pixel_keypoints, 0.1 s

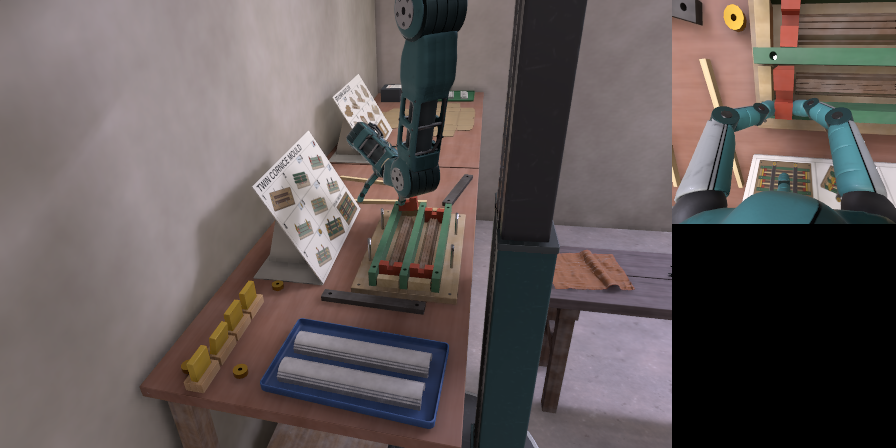R 184 -76 1408, 30 83 47, -68 53 -51, 85, tips 0 -18 152, 16 9 153, -100 57 133. Base. Camera 701, -8 -88 -47

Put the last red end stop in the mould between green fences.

R554408499571452499552474504t500506498i490495495m500500500 B500500500
